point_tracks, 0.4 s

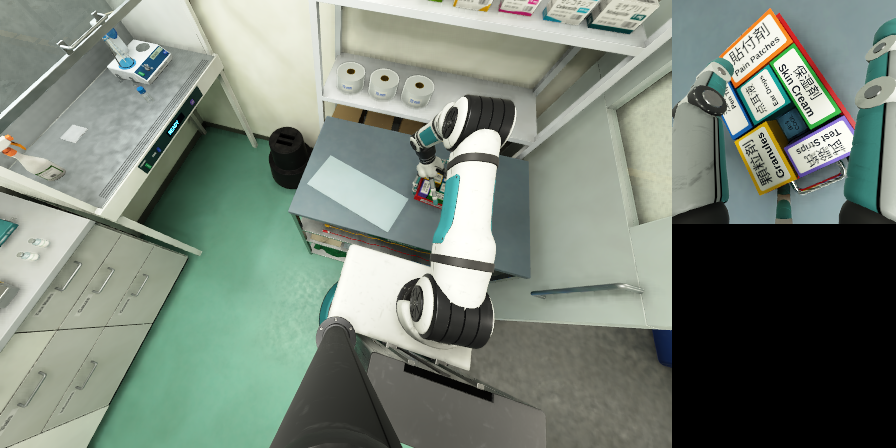R 438 -182 1000, 48 50 72, -78 -13 62, 158, tips 0 -90 147, 113 -37 129, 53 72 146, -53 73 147, -113 -37 129. Base. Camera 931, 0 -36 -93
0: (428.1, 163.5, 0.914)
1: (455.1, 182.6, 0.945)
2: (413.2, 181.8, 1.055)
3: (0.000, -0.090, 0.147)
4: (0.113, -0.037, 0.129)
5: (0.053, 0.072, 0.146)
6: (-0.053, 0.073, 0.147)
7: (-0.113, -0.037, 0.129)
base: (0.000, 0.000, 0.000)

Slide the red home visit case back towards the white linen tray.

0: (442.7, 170.2, 0.902)
1: (470.7, 185.9, 0.933)
2: (428.5, 188.4, 1.039)
5: (0.052, 0.067, 0.149)
6: (-0.052, 0.070, 0.148)
7: (-0.112, -0.037, 0.129)
